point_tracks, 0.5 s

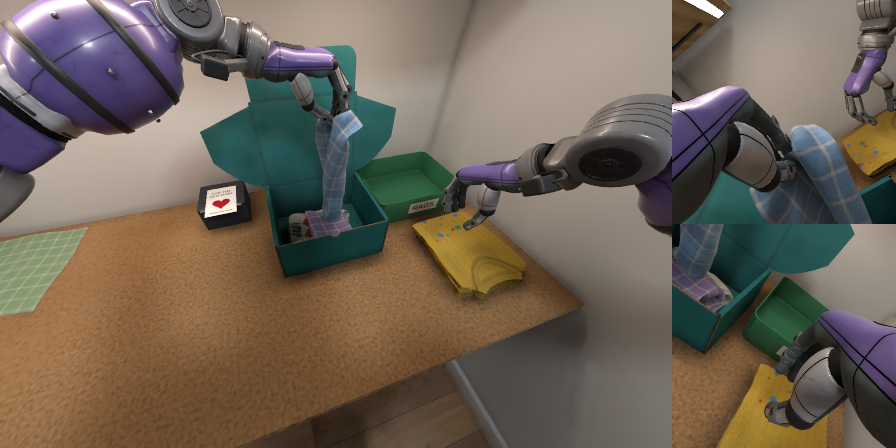R 240 -17 434, -1 69 73, -34 -68 64, 32, tips 15 23 124, 21 71 125, 4 70 125, -13 71 122. L -1 -186 395, 42 52 74, -86 50 13, 0, tips 16 -42 123, 21 -56 125, 4 -57 125, -12 -51 122. Base. Head 0 46. Camera 462, 0 -70 -72
0: (490.5, 158.8, 0.347)
1: (468.7, 223.4, 0.417)
2: (449.9, 205.8, 0.451)
3: (0.015, 0.023, 0.124)
4: (0.021, 0.071, 0.125)
5: (0.004, 0.070, 0.125)
6: (-0.013, 0.071, 0.122)
10: (297.8, 41.0, 0.306)
11: (329.8, 120.8, 0.397)
12: (339.5, 114.4, 0.394)
13: (0.016, -0.042, 0.123)
14: (0.021, -0.056, 0.125)
15: (0.004, -0.057, 0.125)
16: (-0.012, -0.051, 0.122)
base: (0.000, 0.000, 0.000)
head: (0.000, 0.802)

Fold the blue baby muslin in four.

0: (490.5, 158.8, 0.347)
1: (468.6, 223.4, 0.417)
2: (449.9, 205.8, 0.451)
5: (0.004, 0.069, 0.125)
10: (305.8, 23.7, 0.296)
11: (338.9, 108.3, 0.386)
12: (348.8, 101.3, 0.383)
13: (0.016, -0.051, 0.119)
14: (0.021, -0.049, 0.122)
15: (0.004, -0.053, 0.124)
head: (0.000, 0.804)
